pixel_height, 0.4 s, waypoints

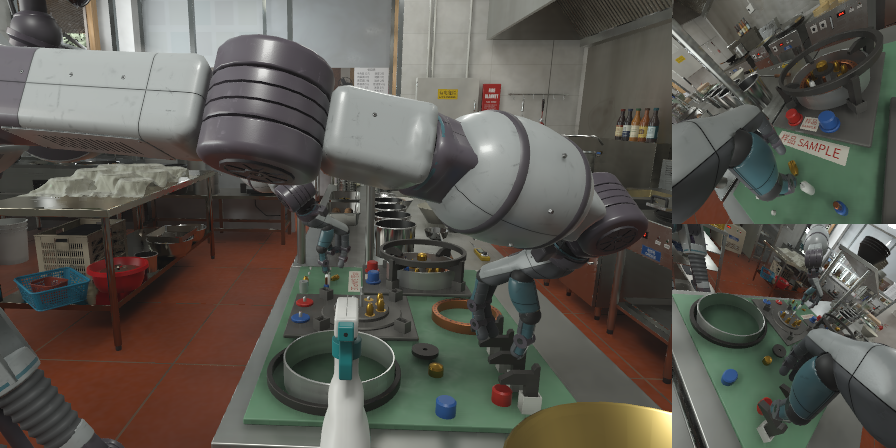R 266 338 686, -1 100 2, -46 -2 89, 45, tips 21 25 154, 30 91 155, 6 91 155. L -4 405 1264, 2 100 2, -68 3 -73, 22, tips 21 -28 153, 22 -88 155, 8 -54 92. Camera 466, 0 22 97, 100 -1 0

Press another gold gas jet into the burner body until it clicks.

R501336128500500500501t500499500i500500500m500499500 L333261068508519508494t500497500i501505500m500500500
